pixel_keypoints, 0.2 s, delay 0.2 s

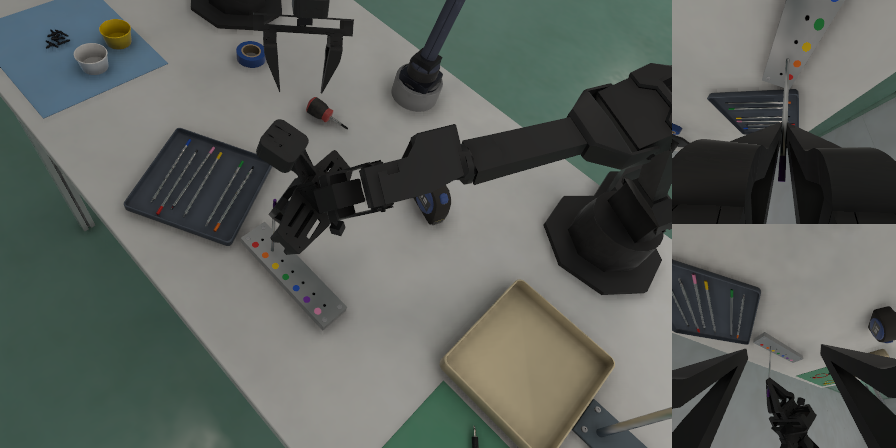R -56 -222 780, -6 92 39, 98 -1 17, 66. L -87 -16 695, -65 13 75, -45 73 -52, 3. Camera 713, 14 -53 -84

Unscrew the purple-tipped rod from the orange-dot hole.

R467169500437290500491293500 L498421539439489502437473498
